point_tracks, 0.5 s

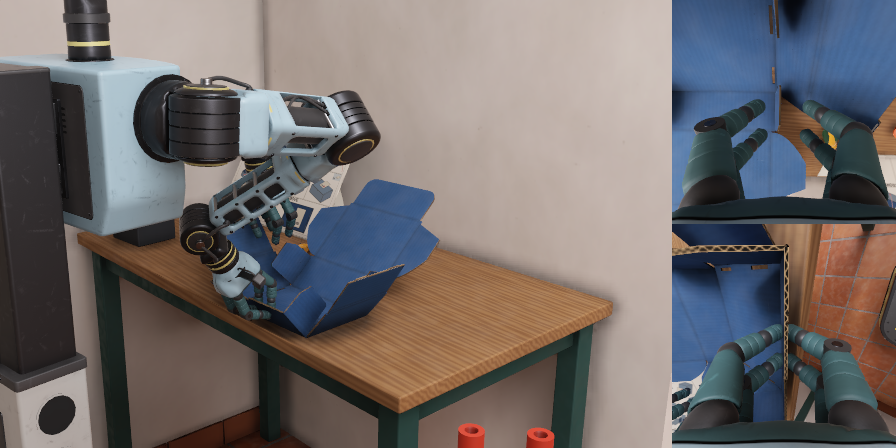R -138 155 1506, 42 67 62, -58 72 -38, 0, tips 19 -6 129, 19 6 130, -19 6 130, -19 -6 130. L -131 16 1693, 15 90 41, -69 -20 69, 38, tips 19 27 131, 19 -27 132, -19 -27 131, -19 27 131. Base. Camera 611, 0 -96 -28
0: (228.2, 265.9, 1.432)
1: (264.0, 302.8, 1.510)
2: (257.3, 311.0, 1.502)
3: (0.019, -0.006, 0.129)
4: (0.019, 0.006, 0.130)
5: (-0.019, 0.006, 0.130)
6: (-0.019, -0.006, 0.130)
10: (261.4, 177.2, 1.644)
11: (263.2, 227.6, 1.714)
12: (281.1, 233.4, 1.673)
13: (0.019, 0.027, 0.131)
14: (0.019, -0.027, 0.132)
15: (-0.019, -0.027, 0.131)
16: (-0.019, 0.027, 0.131)
base: (0.000, 0.000, 0.000)

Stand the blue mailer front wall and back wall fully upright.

0: (228.2, 265.9, 1.432)
1: (264.0, 302.9, 1.510)
2: (257.3, 311.1, 1.502)
3: (0.019, 0.015, 0.116)
4: (0.019, -0.028, 0.104)
5: (-0.019, -0.026, 0.106)
6: (-0.019, 0.027, 0.106)
10: (270.9, 199.9, 1.665)
11: (272.5, 248.7, 1.735)
12: (290.1, 255.0, 1.694)
14: (0.019, -0.027, 0.131)
16: (-0.019, 0.027, 0.130)
